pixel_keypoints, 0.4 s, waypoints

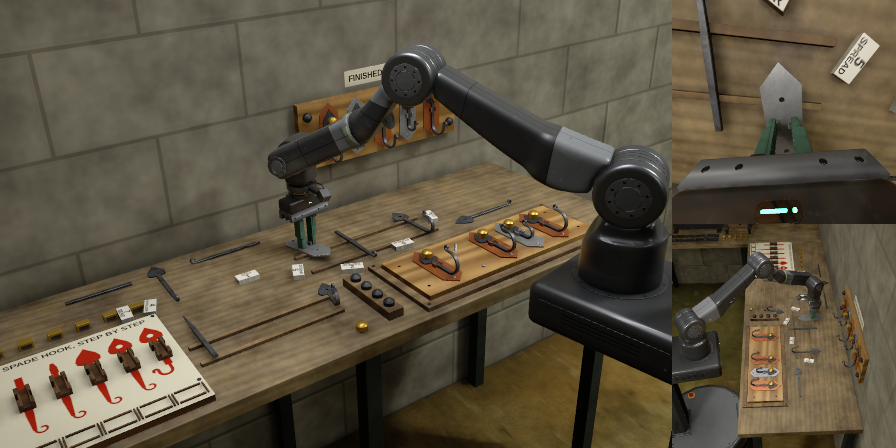R -70 41 1658, 6 90 42, -73 33 -59, 20. Base. Camera 1572, -5 -90 -43

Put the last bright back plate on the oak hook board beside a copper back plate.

R466440493473508490467511497
